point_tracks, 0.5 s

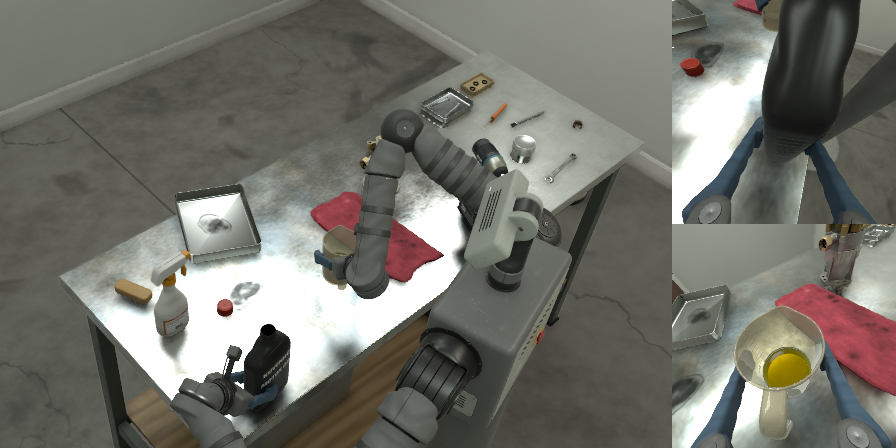R 10 77 2081, -24 -16 96, 97 -12 22, 96. L -170 354 1824, 40 5 92, 81 46 -38, 53. Camera 1599, 8 -71 -70
0: (351.4, 263.7, 1.966)
1: (316.6, 256.5, 2.068)
2: (361.0, 250.8, 2.094)
10: (229.7, 391.7, 1.714)
11: (270.8, 393.0, 1.810)
12: (245.0, 375.4, 1.838)

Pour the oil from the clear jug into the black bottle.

0: (358.4, 263.3, 1.862)
1: (318.2, 259.4, 1.954)
2: (358.5, 248.9, 1.989)
10: (236.0, 372.2, 1.748)
11: (274.4, 373.2, 1.846)
12: (252.2, 358.3, 1.870)
